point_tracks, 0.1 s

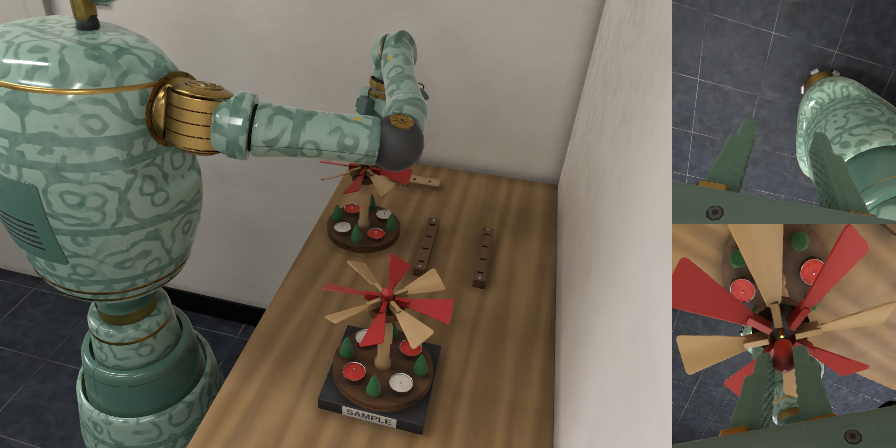R 68 -159 1273, -23 85 47, 44 52 -73, 17. L -696 -62 1506, 0 81 59, 97 15 -20, 44. Base. Camera 1631, 0 -81 -59
0: (381.8, 94.8, 1.217)
1: (362.7, 144.7, 1.287)
2: (371.1, 152.2, 1.260)
10: (45.5, 156.9, 1.436)
11: (70.2, 200.2, 1.500)
12: (48.1, 196.7, 1.513)
base: (0.000, 0.000, 0.000)

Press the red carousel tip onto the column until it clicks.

0: (381.4, 95.7, 1.218)
1: (364.2, 147.1, 1.282)
2: (368.8, 151.3, 1.267)
10: (45.5, 156.9, 1.436)
11: (70.1, 200.2, 1.500)
12: (48.1, 196.7, 1.513)
